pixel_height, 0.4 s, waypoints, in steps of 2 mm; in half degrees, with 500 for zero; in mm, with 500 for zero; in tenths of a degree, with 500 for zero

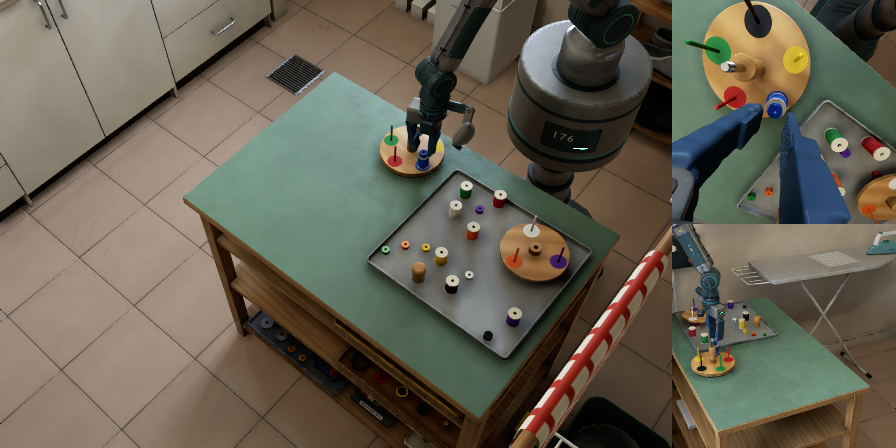R 185 1411 1233, 0 100 0, 91 0 -40, 27. Base. Camera 2331, -3 81 58, 100 4 0

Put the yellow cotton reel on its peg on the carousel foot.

R436183465500512500505
